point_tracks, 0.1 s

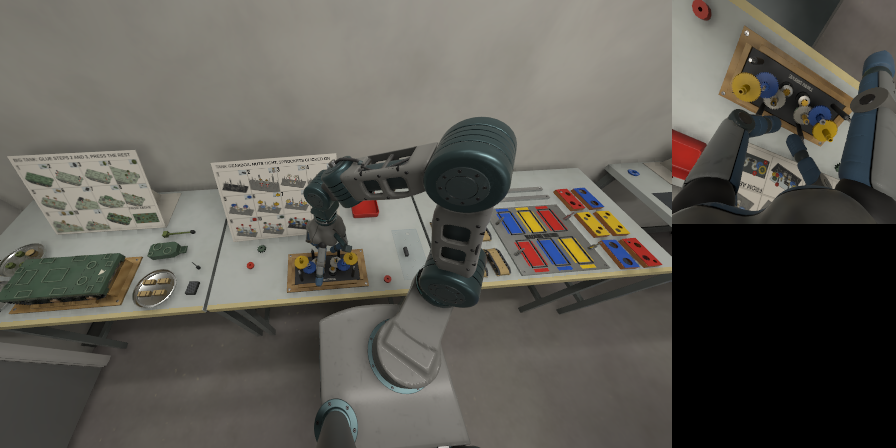R -29 76 715, 0 58 81, -99 -14 9, 17, tips 0 -18 157, 120 0 142, 0 18 157, -116 0 144. Base. Camera 755, 0 -58 -82
0: (324.8, 225.3, 0.617)
1: (331.8, 247.6, 0.713)
2: (320.3, 245.9, 0.717)
3: (0.000, -0.018, 0.157)
4: (0.120, 0.000, 0.142)
5: (0.000, 0.018, 0.157)
6: (-0.116, 0.000, 0.144)
base: (0.000, 0.000, 0.000)

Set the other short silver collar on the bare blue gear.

0: (343.0, 219.0, 0.637)
1: (347.2, 242.9, 0.730)
2: (336.7, 238.5, 0.740)
3: (0.000, -0.019, 0.157)
4: (0.123, 0.000, 0.139)
6: (-0.123, 0.000, 0.139)
